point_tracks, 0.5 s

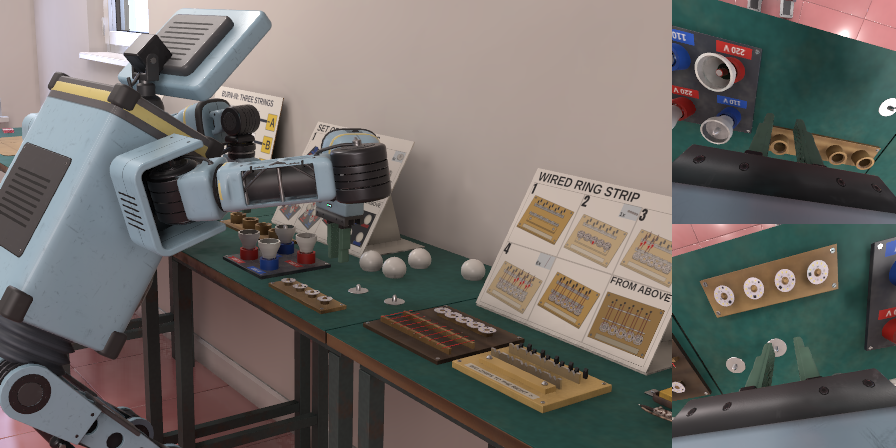R 5 63 1951, -2 97 24, -55 -21 81, 28. L -224 -42 2262, 0 97 24, -54 -20 82, 28. Base. Camera 603, 1 -97 -24
0: (338.6, 196.6, 1.923)
1: (343.8, 256.1, 1.932)
2: (331.1, 250.5, 1.971)
10: (240.4, 156.1, 2.234)
11: (237.1, 203.6, 2.282)
12: (246.3, 207.4, 2.242)
base: (0.000, 0.000, 0.000)

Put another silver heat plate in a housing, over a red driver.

0: (358.8, 214.5, 1.931)
1: (364.2, 273.6, 1.940)
2: (351.1, 267.8, 1.979)
10: (212.7, 159.6, 2.323)
11: (209.8, 205.3, 2.371)
12: (218.2, 209.0, 2.332)
